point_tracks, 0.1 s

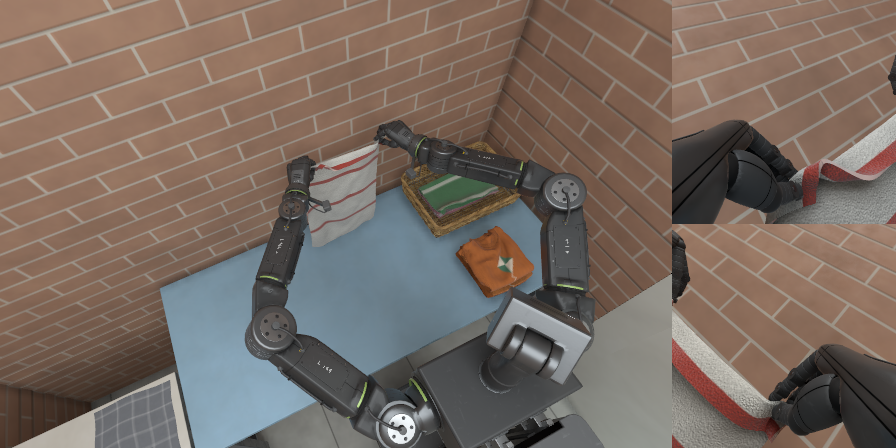R 125 -246 1120, -50 -4 87, -56 -75 -35, 0, tips 10 35 103, 18 45 106, 0 45 107, -11 39 103, -24 40 92. L -68 -163 1085, 22 -29 93, 15 95 26, 1, tips 14 -30 105, 18 -44 106, 5 -43 106, -11 -40 104, -23 -40 92. Base. Camera 1328, -7 -52 -85
0: (405.1, 131.2, 1.016)
1: (379.9, 141.1, 1.123)
2: (376.3, 135.4, 1.116)
3: (0.010, 0.035, 0.103)
4: (0.018, 0.045, 0.106)
5: (0.000, 0.045, 0.107)
6: (-0.011, 0.039, 0.103)
7: (-0.024, 0.040, 0.092)
10: (297.3, 172.2, 0.974)
11: (311.4, 168.9, 1.088)
12: (310.1, 161.4, 1.083)
13: (0.014, -0.030, 0.105)
14: (0.018, -0.044, 0.106)
15: (0.005, -0.043, 0.106)
16: (-0.011, -0.040, 0.104)
17: (-0.023, -0.040, 0.092)
base: (0.000, 0.000, 0.000)

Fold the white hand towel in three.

0: (404.6, 130.6, 1.020)
1: (379.4, 140.5, 1.127)
2: (375.8, 134.8, 1.120)
3: (0.016, 0.058, 0.092)
4: (0.016, 0.028, 0.099)
5: (0.004, 0.034, 0.102)
6: (-0.010, 0.039, 0.102)
10: (295.7, 171.8, 0.978)
11: (310.4, 168.1, 1.091)
12: (309.2, 161.1, 1.086)
13: (0.016, -0.059, 0.091)
14: (0.016, -0.025, 0.097)
15: (0.004, -0.033, 0.101)
16: (-0.010, -0.039, 0.102)
17: (-0.023, -0.041, 0.092)
